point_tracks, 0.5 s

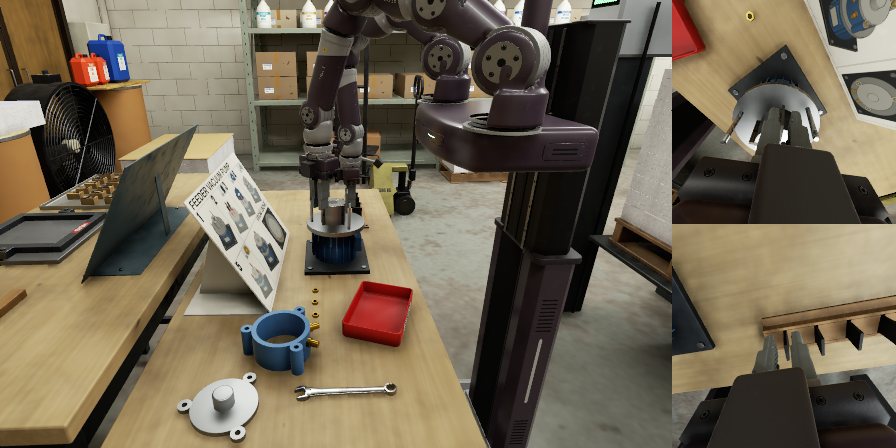R 47 -73 1302, 1 92 40, -5 -40 92, 20. L -41 -53 1020, 2 92 39, -73 -26 64, 14. Base. Camera 534, -1 -92 -40
0: (349.7, 164.8, 1.254)
1: (350.0, 202.8, 1.284)
2: (349.0, 198.5, 1.321)
10: (317.5, 155.8, 0.973)
11: (314.5, 200.7, 1.031)
12: (323.8, 203.7, 1.009)
base: (0.000, 0.000, 0.000)

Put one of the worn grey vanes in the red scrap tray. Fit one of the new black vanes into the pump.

0: (350.4, 171.4, 1.262)
1: (350.4, 209.1, 1.292)
2: (349.6, 204.6, 1.329)
10: (317.9, 160.1, 0.977)
11: (314.8, 204.6, 1.035)
12: (324.1, 207.6, 1.013)
